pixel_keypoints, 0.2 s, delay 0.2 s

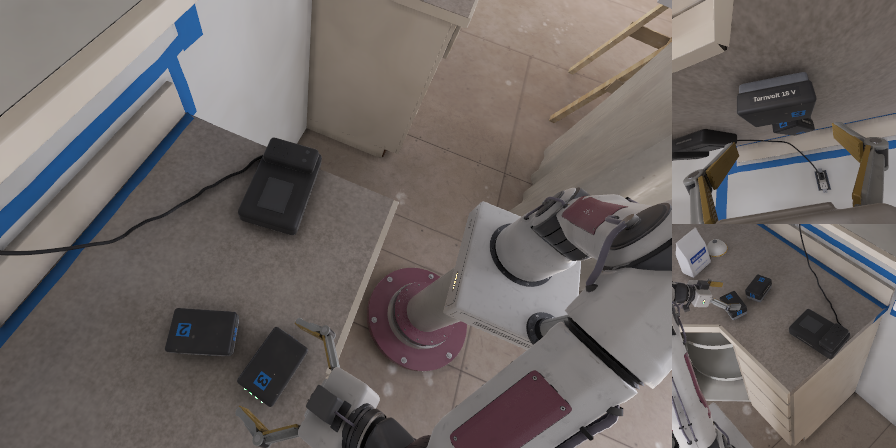R -105 231 545, -75 -19 64, -53 75 -40, 144. Camera 693, 11 -42 -90

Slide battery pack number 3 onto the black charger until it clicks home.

R483784486462655492397797484
